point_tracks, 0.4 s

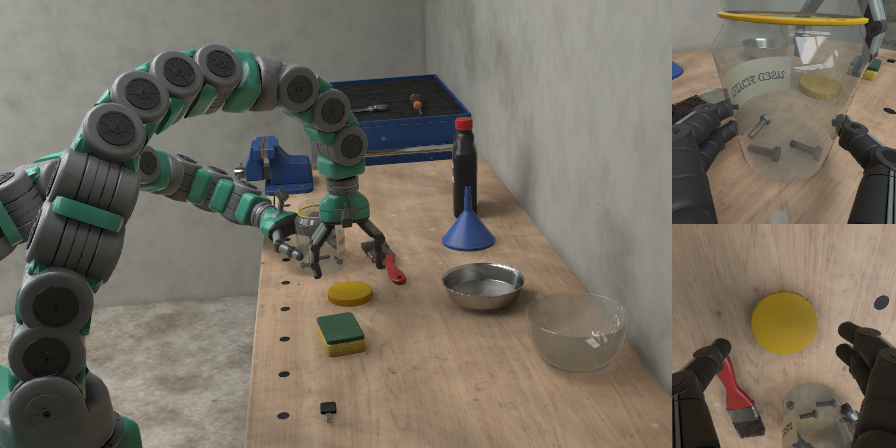R 23 77 1590, 7 94 34, -99 10 -7, 103, tips 0 -61 146, 12 59 147, -12 59 147. L -40 47 1750, 72 39 -57, -69 29 -67, 89, tips 0 56 145, 12 -51 146, -12 -50 146. Camera 1570, -7 -94 -35
0: (343.0, 203.9, 1.549)
1: (379.6, 260.6, 1.595)
2: (314.9, 267.5, 1.585)
3: (0.000, -0.061, 0.146)
4: (0.012, 0.059, 0.147)
5: (-0.012, 0.059, 0.147)
10: (276.4, 222.7, 1.818)
11: (297.1, 253.8, 1.714)
12: (334.0, 237.5, 1.786)
13: (0.000, 0.056, 0.145)
14: (0.012, -0.051, 0.146)
15: (-0.012, -0.050, 0.146)

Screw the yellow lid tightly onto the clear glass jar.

0: (344.3, 223.7, 1.561)
1: (378.5, 279.6, 1.607)
2: (318.4, 286.2, 1.598)
3: (0.000, -0.054, 0.146)
4: (0.012, 0.056, 0.148)
5: (-0.012, 0.056, 0.147)
10: (276.4, 222.5, 1.818)
11: (299.7, 252.5, 1.718)
12: (331.6, 238.4, 1.781)
13: (0.000, 0.027, 0.144)
14: (0.012, -0.030, 0.146)
15: (-0.012, -0.032, 0.146)
